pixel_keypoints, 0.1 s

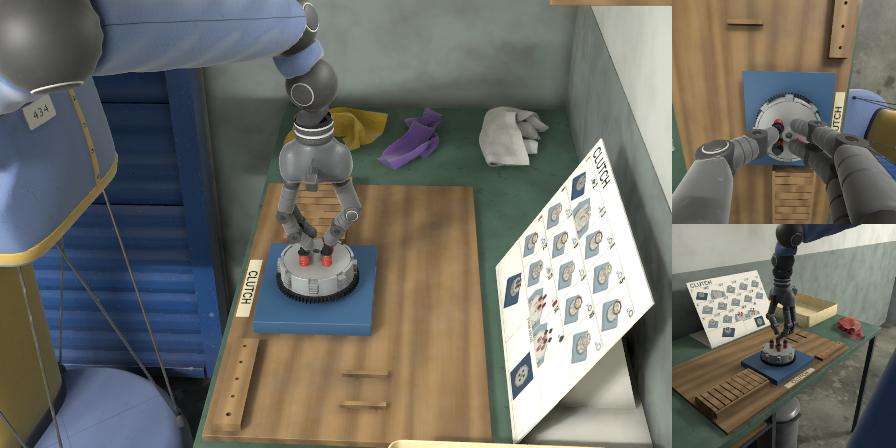R -27 16 1525, 3 83 56, -99 -4 12, 13, tips 0 -18 176, 15 17 178, -15 16 178. Base. Camera 1805, -3 -83 -56

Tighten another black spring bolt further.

R483416501498509505475515496t500499500i500500500m500500500 B500500500
